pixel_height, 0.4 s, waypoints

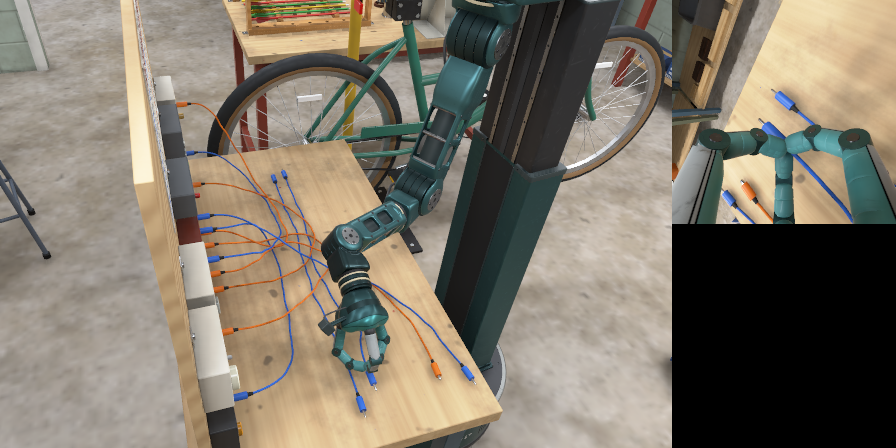R 102 892 598, 17 84 -52, -25 54 80, 1, tips 0 -6 133, 9 5 136, -9 5 136. Base. Camera 938, 3 66 75, 100 -5 0

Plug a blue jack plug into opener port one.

R367369049500500500499t500506497i487493490m513493490 B500500500
